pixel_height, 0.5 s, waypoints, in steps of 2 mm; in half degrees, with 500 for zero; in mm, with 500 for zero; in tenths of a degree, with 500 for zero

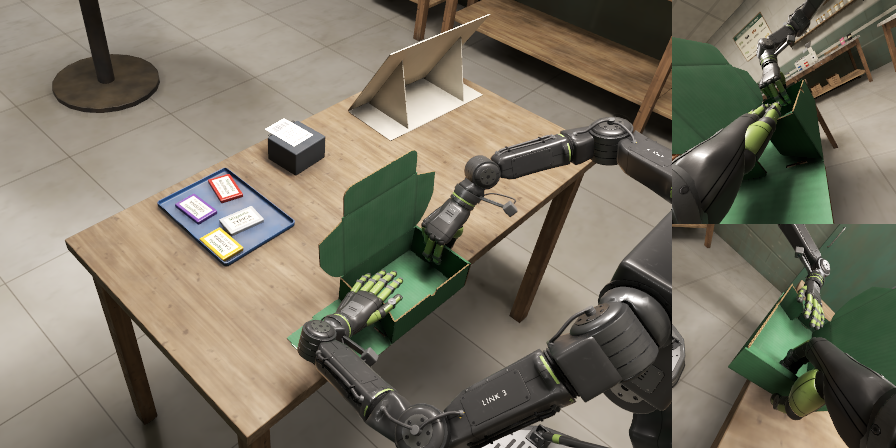R 292 1078 1037, -5 100 1, -73 -4 -68, 20, tips 13 21 124, 23 56 123, 6 56 122, -10 44 54, -21 42 51. L 146 1114 871, 40 85 35, -44 51 -74, 28, tips 49 -106 74, 27 -143 97, 4 -153 102, -17 -145 97, -40 -123 84. Base. Camera 1921, 3 69 72, 100 -5 0

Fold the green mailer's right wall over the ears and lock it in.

R439256419498501497499t500500500i500500500m500499500r500500502l500500500 L378325397500500501504t504504504i501500500m500500500l500501503
